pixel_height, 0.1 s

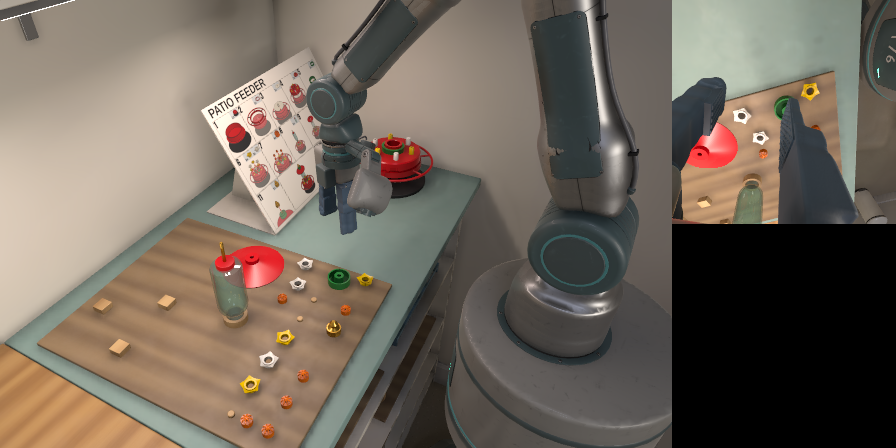R 13 578 750, 6 100 -7, 53 -10 -84, 57. Base. Camera 694, -1 61 79, 100 1 0

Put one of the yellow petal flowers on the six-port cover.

R328251103498500500500 B500500500
